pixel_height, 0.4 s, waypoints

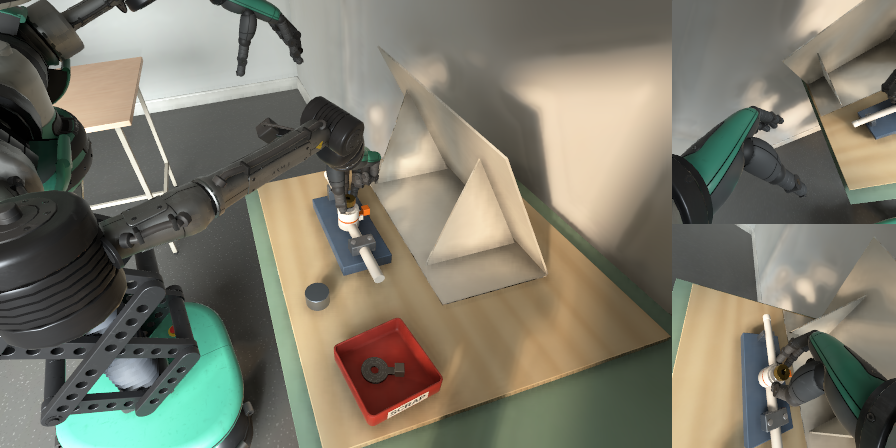R -2 436 547, 0 100 -2, 28 2 96, 31, tips 15 24 124, 24 70 125, 6 70 125, -10 41 64, -22 40 58. L -140 272 766, 0 100 0, -89 0 -46, 96, tips 15 12 123, 21 -106 124, 4 -106 125, -13 -107 122, -28 -104 102. Camera 533, -3 67 74, 100 5 0

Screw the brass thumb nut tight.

R347198097501411502500t500501500i500500500m500500500r500499502l501500501 L269062261
